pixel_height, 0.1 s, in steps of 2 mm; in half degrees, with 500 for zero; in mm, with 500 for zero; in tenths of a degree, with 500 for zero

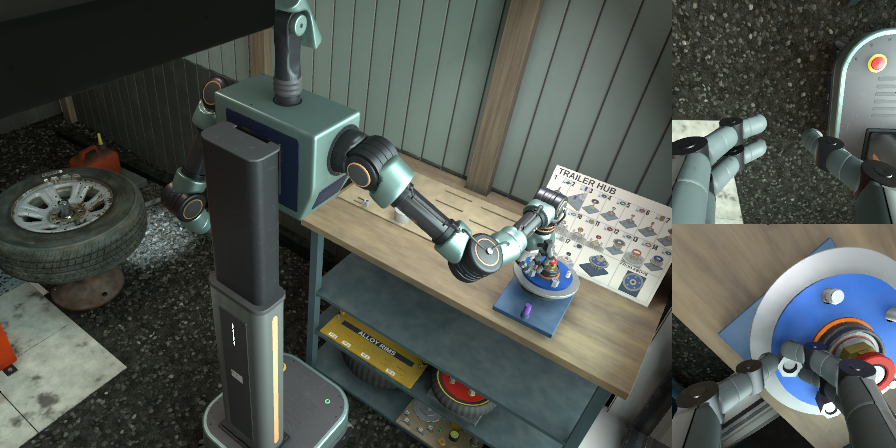R 621 1044 1167, 8 100 4, 94 -9 32, 8, tips 0 -13 144, 12 6 145, -12 19 147. L -308 1435 1441, -11 99 6, 73 12 -67, 30, tips 0 24 145, 12 -23 147, -12 -23 147. Base. Camera 2028, 4 62 79, 100 -6 0

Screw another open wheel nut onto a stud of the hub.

R531267491499559500492t500507497i500494498m500491497 L228283297500500500501t500500500i500500500m500500500 B500500500
